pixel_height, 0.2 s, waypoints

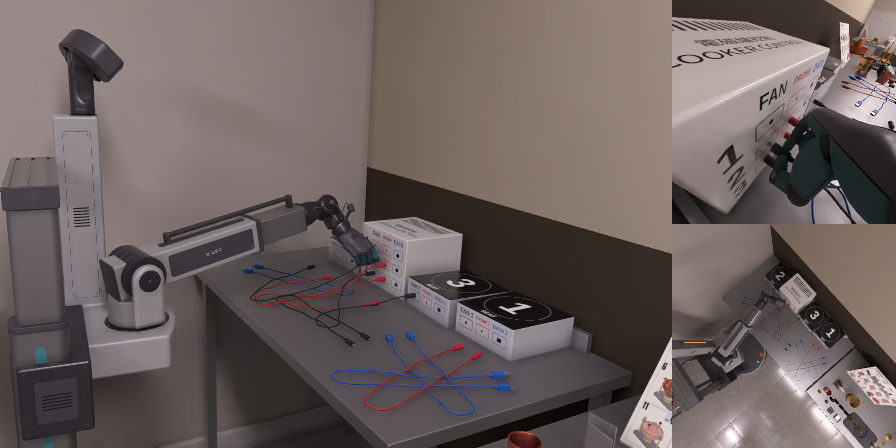R 124 611 1963, 29 90 33, 68 5 -73, 0, tips 19 36 104, 19 59 103, 7 32 69, -8 28 64, -17 31 56. Base. Camera 683, 1 24 97, 100 -3 0

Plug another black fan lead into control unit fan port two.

R368263073499501500500t501513491i503487492m500500500r500500499l501500501 B500500500
